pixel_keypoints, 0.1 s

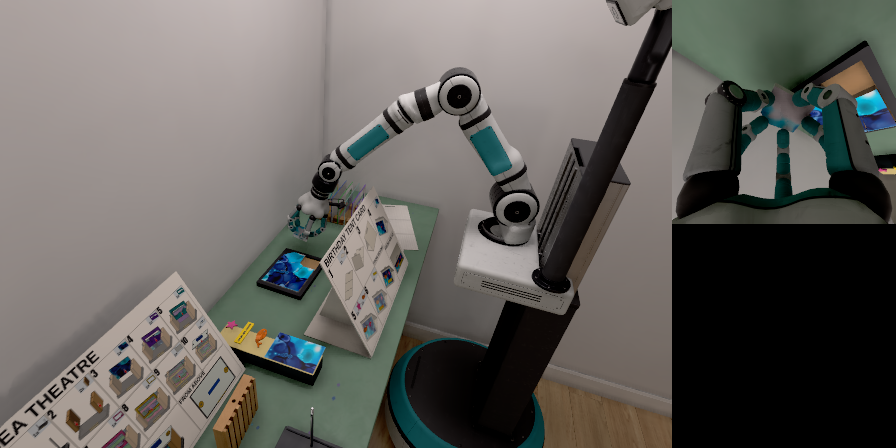R -111 17 1320, -39 73 56, -51 34 -79, 47, tips 0 -31 145, 29 -10 146, 19 26 146, -19 24 146, -27 -9 146. Base. Camera 841, 4 -84 -55

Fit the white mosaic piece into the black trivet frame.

R478468488468505484464517490t500504499i490504496m494492496r507493497l509503496 B500500500
